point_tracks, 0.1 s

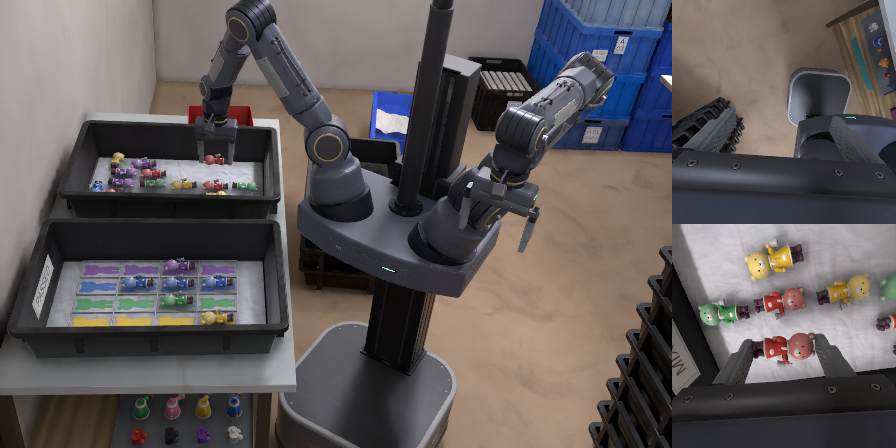R -338 -182 2065, -9 81 58, -100 -6 -7, 70. L 299 18 1400, -9 80 59, -86 -36 36, 110. Base. Camera 1184, 9 -80 -59
0: (215.1, 120.5, 1.995)
1: (231.2, 159.4, 2.068)
2: (198.9, 157.1, 2.061)
10: (506.2, 179.6, 1.329)
11: (460.3, 220.1, 1.423)
12: (524.2, 244.9, 1.376)
base: (0.000, 0.000, 0.000)

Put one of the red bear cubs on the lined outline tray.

0: (214.9, 118.8, 1.933)
1: (230.2, 158.8, 2.006)
2: (199.8, 156.8, 1.999)
10: (506.5, 179.8, 1.329)
11: (460.5, 220.2, 1.422)
12: (524.4, 245.1, 1.376)
